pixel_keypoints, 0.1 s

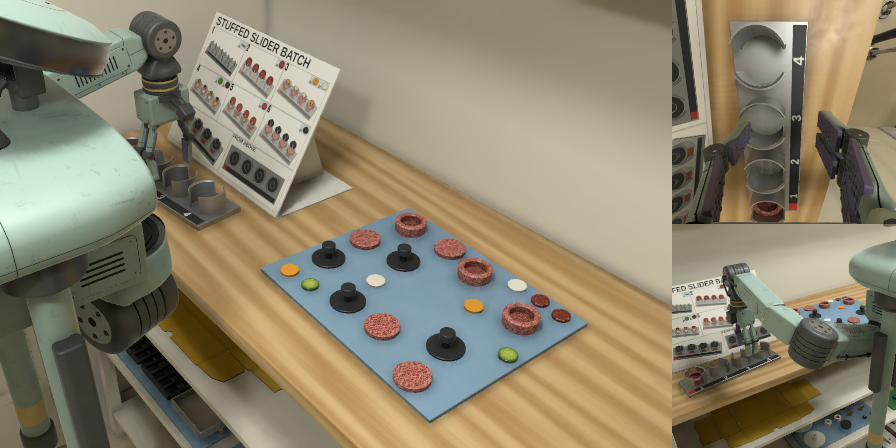R -316 -119 1402, -3 83 55, -70 38 -61, 72. Base. Camera 757, 2 -84 -54

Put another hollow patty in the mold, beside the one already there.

R342334472368412473328436472
